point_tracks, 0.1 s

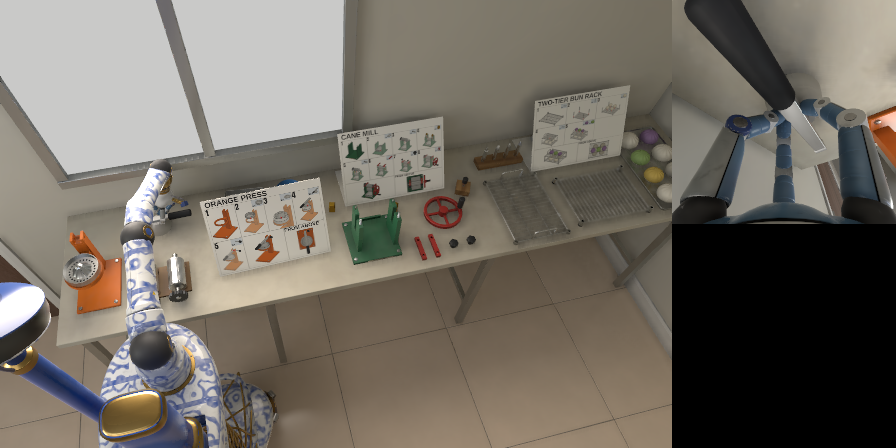R -667 -38 1915, -25 60 76, -70 43 -57, 12, tips 0 -6 146, 25 14 146, -5 3 145. Base. Camera 1621, 0 -57 -83
0: (160.7, 193.1, 1.823)
1: (165.0, 211.4, 1.924)
2: (157.6, 214.9, 1.906)
3: (0.000, -0.006, 0.146)
4: (0.025, 0.014, 0.146)
5: (-0.005, 0.003, 0.145)
base: (0.000, 0.000, 0.000)

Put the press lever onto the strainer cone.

0: (158.8, 189.3, 1.803)
1: (161.9, 208.6, 1.900)
2: (157.1, 210.8, 1.889)
3: (0.000, 0.008, 0.137)
4: (0.004, 0.003, 0.137)
5: (0.015, -0.008, 0.131)
